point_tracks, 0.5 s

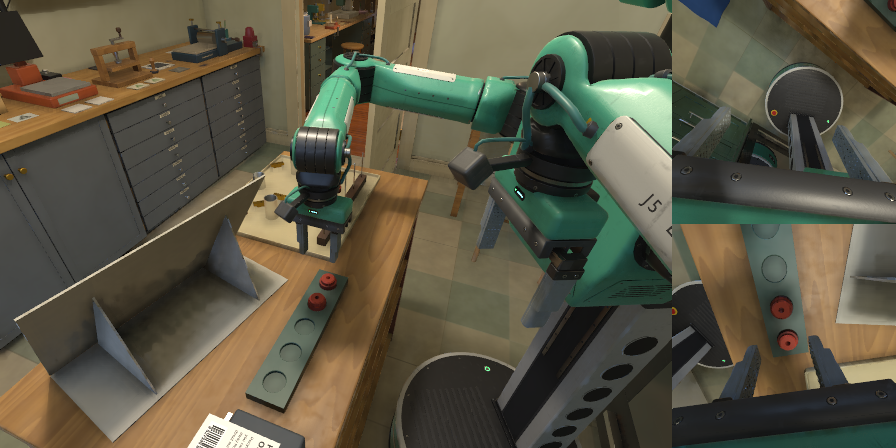R -33 52 696, -3 81 59, -93 -23 27, 52. L 194 56 409, -3 80 60, -7 -60 80, 110. Base. Camera 614, 3 -80 -60
0: (317.8, 197.0, 0.625)
1: (335.3, 254.8, 0.686)
2: (300.8, 245.3, 0.706)
10: (548.5, 179.6, 0.337)
11: (484.6, 236.0, 0.461)
12: (537.3, 319.1, 0.357)
base: (0.000, 0.000, 0.000)

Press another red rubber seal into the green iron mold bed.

0: (317.3, 140.8, 0.672)
1: (333.7, 199.4, 0.734)
2: (301.4, 191.9, 0.753)
10: (548.3, 179.1, 0.337)
11: (484.5, 235.7, 0.461)
12: (537.2, 318.5, 0.358)
